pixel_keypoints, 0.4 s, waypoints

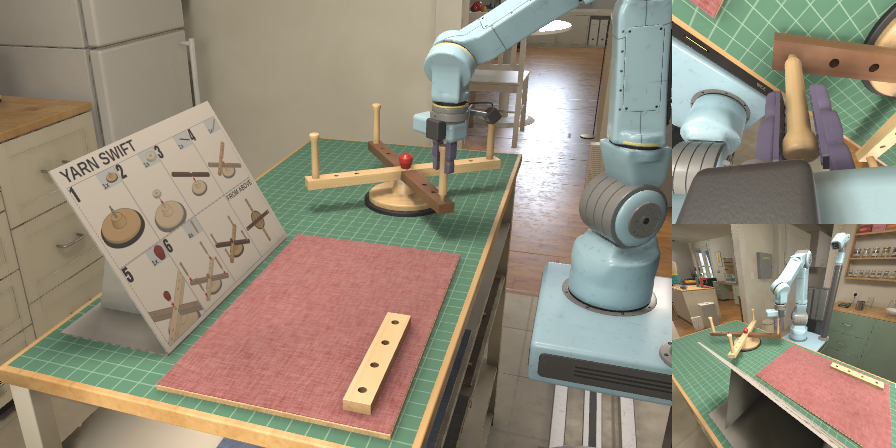R 206 -108 1240, 2 91 41, -58 -32 75, 19. Base. Camera 551, -2 -92 -40

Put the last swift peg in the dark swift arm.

R612325503613422509605418497 B500500500
